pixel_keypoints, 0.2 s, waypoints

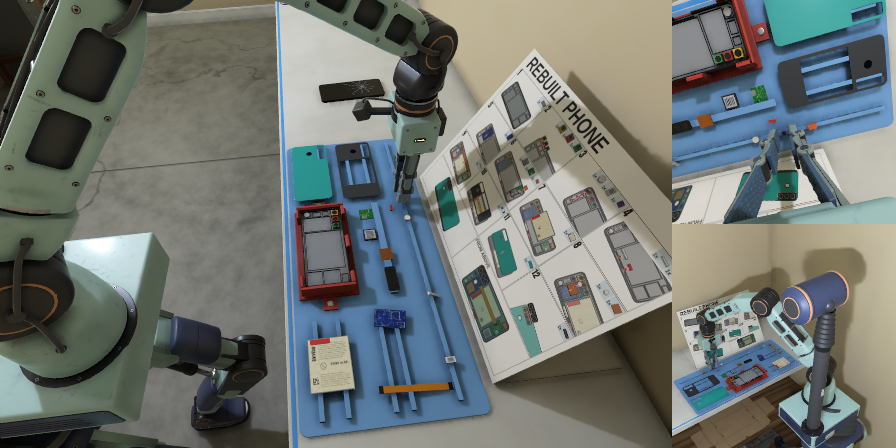R 126 -69 747, 3 63 78, -12 -77 63, 18. Camera 578, -3 -63 -78

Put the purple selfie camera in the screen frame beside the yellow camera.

R572376507
